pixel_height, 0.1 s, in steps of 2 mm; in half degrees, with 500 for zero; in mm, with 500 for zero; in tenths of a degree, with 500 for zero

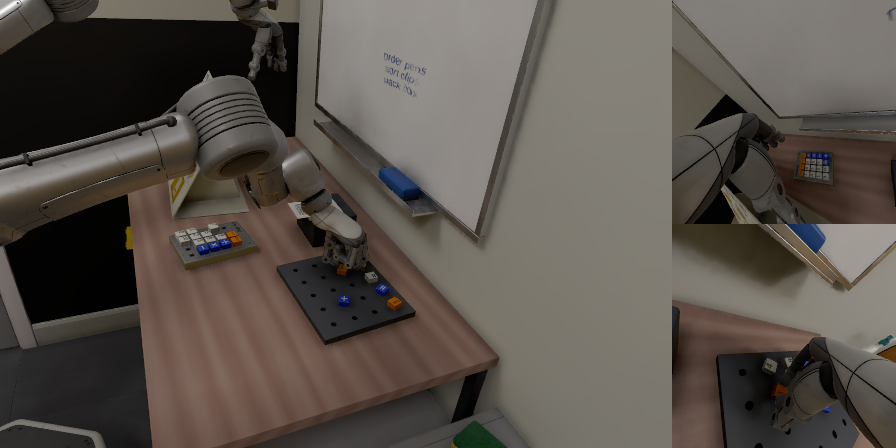R 60 589 808, -1 100 -4, 94 0 -33, 5, tips 17 36 122, 19 67 124, 7 47 75, -10 44 66. L -141 266 1131, 0 100 0, -38 0 -92, 104, tips 9 10 133, 25 -112 135, 6 -113 135, -11 -113 131. Base. Camera 1379, 4 51 86, 100 -8 0

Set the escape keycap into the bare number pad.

R342259404500498500495t500504499i500497499m500500498r500500498 L267069557500500500500 B500500500
